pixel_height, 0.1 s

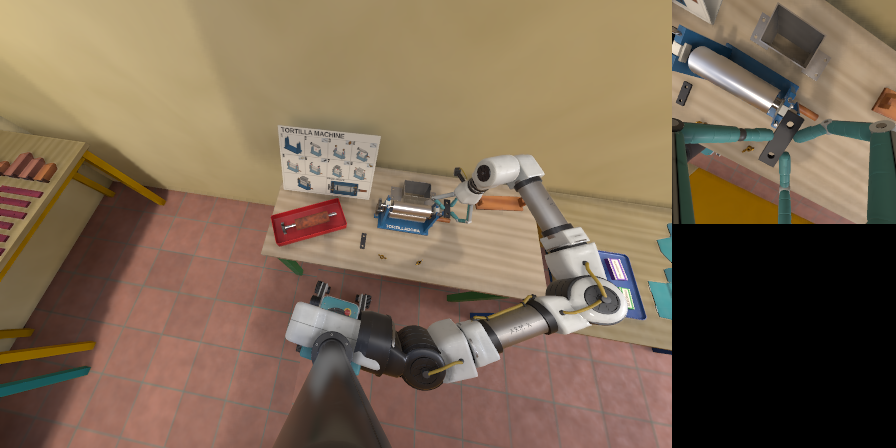R 434 821 371, -2 100 3, 99 3 -16, 28, tips 0 -22 167, 16 11 167, -17 11 166. Base. Camera 1018, -1 93 36, 100 1 0

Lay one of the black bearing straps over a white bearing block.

R439207177501501500485t500504498i498497499m502497499 B500500500
